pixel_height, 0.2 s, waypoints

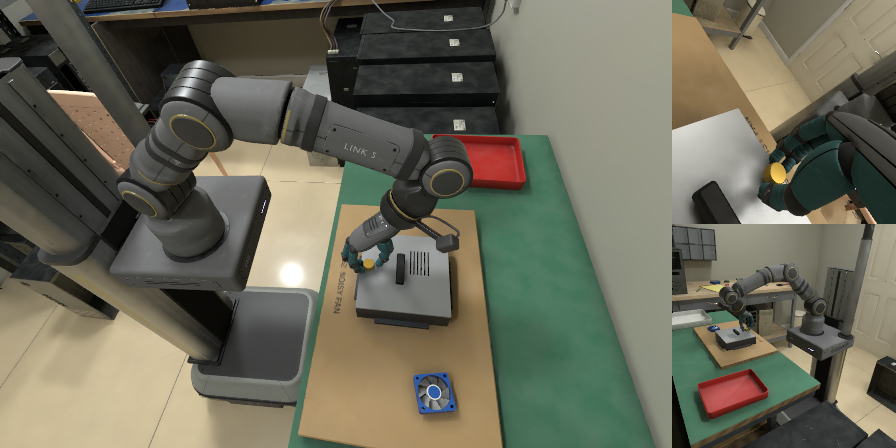R 2 499 295, 0 100 0, -99 0 -12, 19, tips 13 23 104, 20 54 105, 5 55 105. Base. Camera 574, -9 79 61, 99 11 0

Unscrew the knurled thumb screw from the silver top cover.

R368263076500500500493t500502500i500496500m500497500 B500500500
